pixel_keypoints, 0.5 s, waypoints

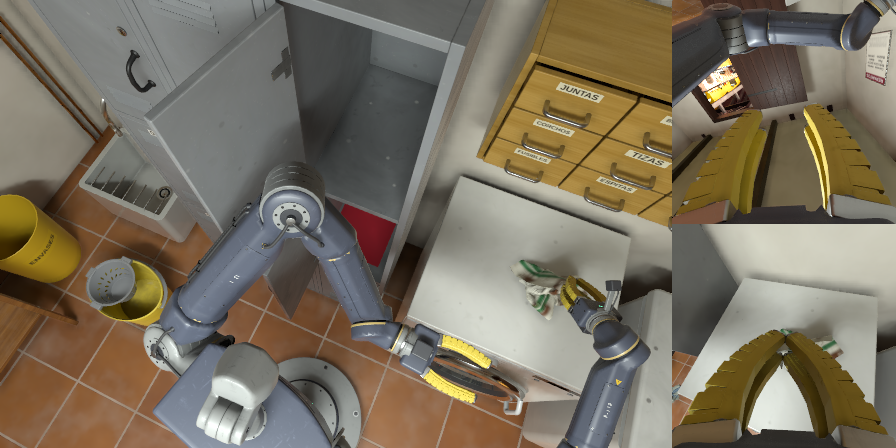R 624 158 1161, 2 -47 88, 97 23 10, 0. L 284 310 870, 88 43 -20, 46 -87 16, 51. Camera 2229, -1 -39 -92

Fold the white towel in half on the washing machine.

R767630390733579398745581398 L581670548637671571631717566
